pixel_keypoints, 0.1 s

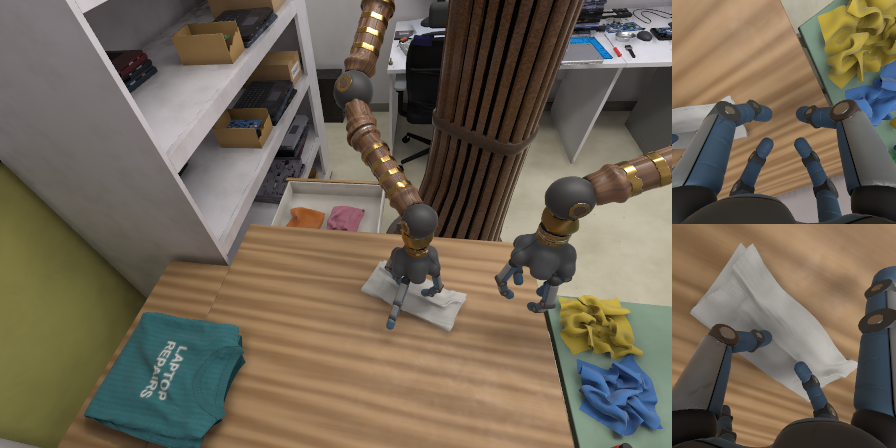R 223 181 986, 11 66 74, 84 33 -42, 54, tips 0 -37 179, 140 0 163, 0 37 179, -146 0 157. L 462 165 824, 7 76 65, 100 -7 -3, 55, tips 0 37 179, 37 0 179, 0 -37 179, -37 0 179. Base. Camera 1699, -11 -66 -74

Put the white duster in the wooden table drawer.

R577557503562583505588601501t500500500i506500494m500500500r500500500 L703548500704598500670601500i500500500m500500500r500500500 B500500500
